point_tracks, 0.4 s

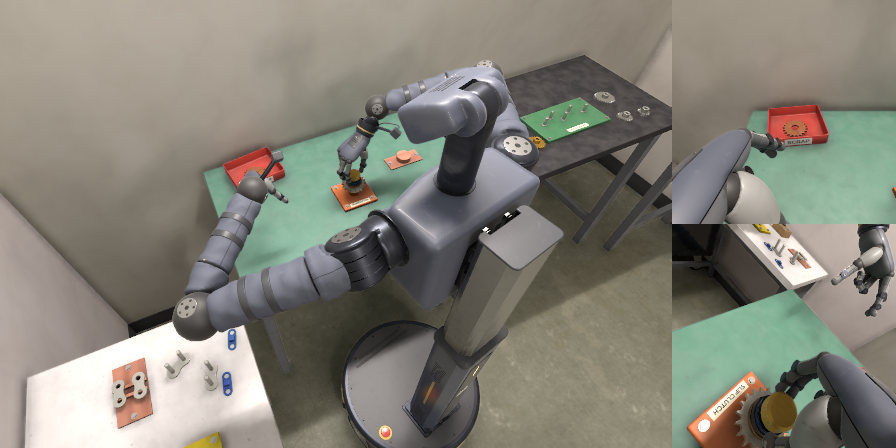R 60 -163 1326, 4 63 78, -77 51 -38, 44, tips 15 17 124, 24 76 126, 7 76 125, -10 40 66, -21 39 60. L -188 -99 1180, 39 23 89, 72 53 -45, 96, tips 15 12 123, 24 -106 124, 6 -106 126, -10 -40 66, -21 -39 59. Base. Camera 1031, -3 -63 -78
0: (353.3, 143.9, 1.232)
1: (360.7, 168.1, 1.338)
2: (345.9, 177.3, 1.313)
3: (0.015, 0.017, 0.124)
4: (0.024, 0.076, 0.126)
5: (0.007, 0.076, 0.125)
6: (-0.010, 0.040, 0.066)
7: (-0.021, 0.039, 0.060)
10: (245.9, 174.8, 1.073)
11: (283.4, 198.8, 1.154)
12: (257.4, 179.1, 1.206)
13: (0.015, 0.012, 0.123)
14: (0.024, -0.106, 0.124)
15: (0.006, -0.106, 0.126)
16: (-0.010, -0.040, 0.066)
17: (-0.021, -0.039, 0.059)
base: (0.000, 0.000, 0.000)

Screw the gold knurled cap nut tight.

0: (353.2, 144.0, 1.232)
1: (353.0, 166.0, 1.345)
2: (353.3, 179.7, 1.306)
4: (0.024, 0.076, 0.125)
10: (245.5, 175.1, 1.073)
11: (283.1, 199.0, 1.154)
12: (257.1, 179.3, 1.206)
13: (0.015, 0.012, 0.124)
